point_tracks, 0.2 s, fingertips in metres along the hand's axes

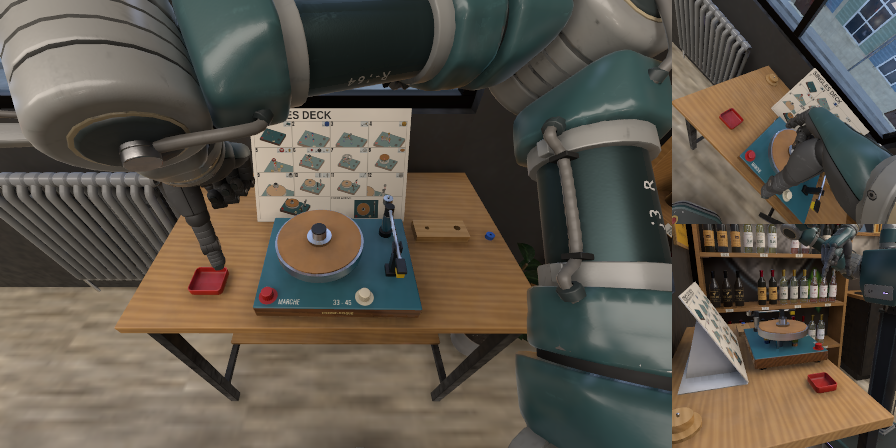R -146 -2 331, 0 70 71, -27 -69 68, 69, tips 15 -11 123, 15 101 125, 7 44 74, -10 40 66, -21 39 60. Base. Camera 1345, 0 -70 -71
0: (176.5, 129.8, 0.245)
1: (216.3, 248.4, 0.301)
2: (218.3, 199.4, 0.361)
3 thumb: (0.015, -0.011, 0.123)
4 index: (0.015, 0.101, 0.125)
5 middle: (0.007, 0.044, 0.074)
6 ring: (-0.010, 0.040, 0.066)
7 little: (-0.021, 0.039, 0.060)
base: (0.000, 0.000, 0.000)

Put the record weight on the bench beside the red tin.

0: (210.6, 139.1, 0.276)
1: (242.7, 239.7, 0.338)
2: (237.3, 204.5, 0.385)
3 thumb: (0.015, 0.000, 0.124)
4 index: (0.015, 0.088, 0.123)
7 little: (-0.021, 0.038, 0.060)
